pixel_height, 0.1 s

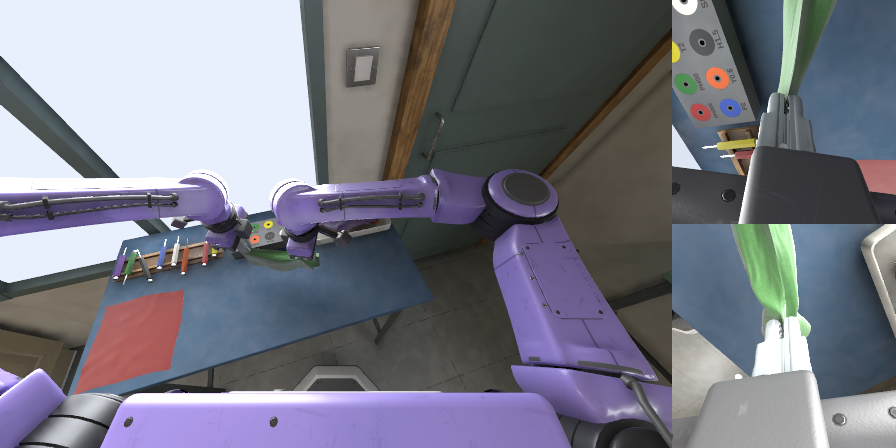R -67 491 286, 1 100 10, 13 -10 99, 2. L -237 491 309, 1 99 10, -13 10 -99, 2. Base. Head 0 52. Camera 652, 0 79 62, 100 0 0

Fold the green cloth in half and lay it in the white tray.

R308254161500500500499 L242246161500500500499 B500500501 E499501
